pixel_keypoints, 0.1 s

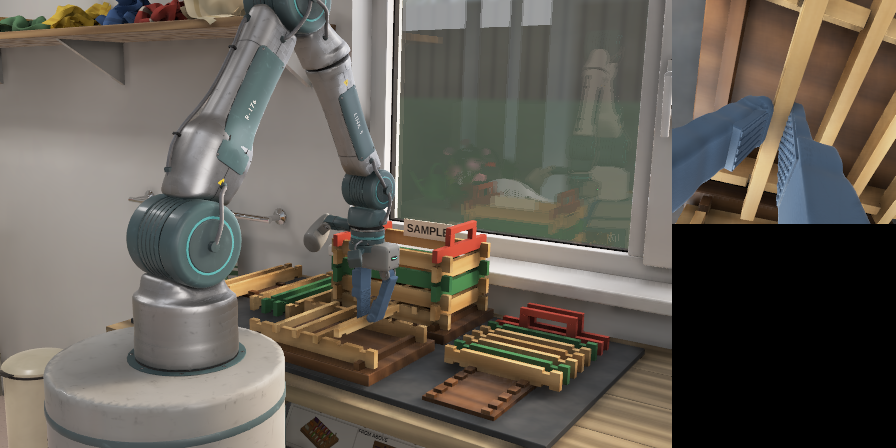R 57 177 1402, -1 98 19, -79 -12 60, 11. Base. Camera 526, 1 -98 -18

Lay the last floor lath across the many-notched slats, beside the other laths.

R531546499533639502525636497 B500500500
